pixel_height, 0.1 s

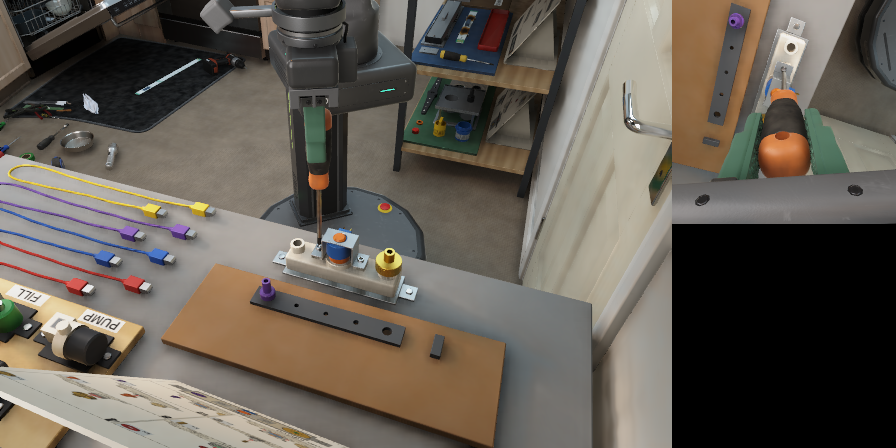R -24 312 483, 1 100 1, -7 0 100, 31. Camera 527, 0 67 74, 100 0 0

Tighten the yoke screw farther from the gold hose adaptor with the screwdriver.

R314142212500458500490
